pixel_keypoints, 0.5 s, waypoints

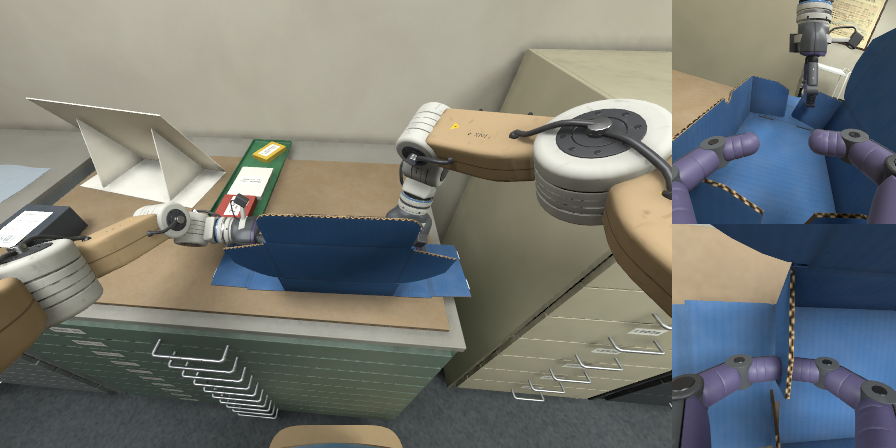R 126 94 588, -15 84 52, -99 -14 -5, 0, tips 0 -9 129, 0 7 129. L -75 19 591, 100 3 6, 4 48 -88, 34, tips 0 26 130, 0 -25 131. Base. Head 0 46. Camera 552, 0 -70 -72

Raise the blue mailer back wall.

R568490538558557534549556533t500507496i500490494 L412521516465536514466509516t500500500i500492502 E499500
